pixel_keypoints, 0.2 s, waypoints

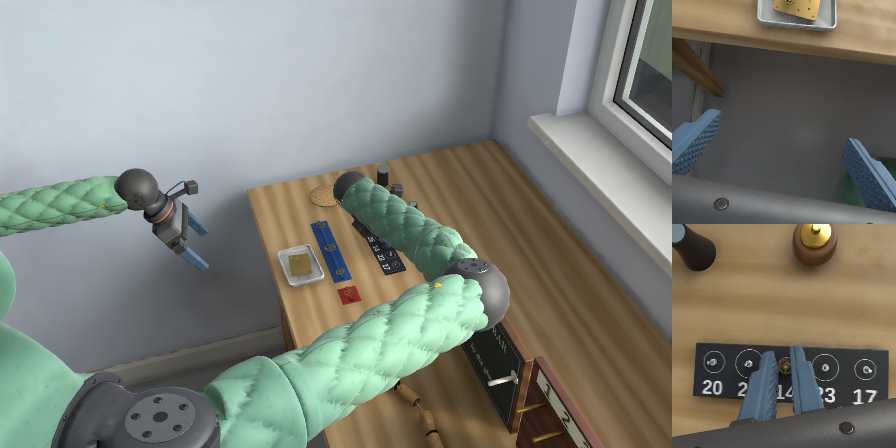R 122 38 1705, 41 53 74, 52 53 -67, 13. L -303 53 1585, 53 60 60, 15 63 -76, 110. Camera 1872, -4 -76 -65

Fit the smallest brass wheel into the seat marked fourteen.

R531484501547520499552526504 L330485500366562500365506500
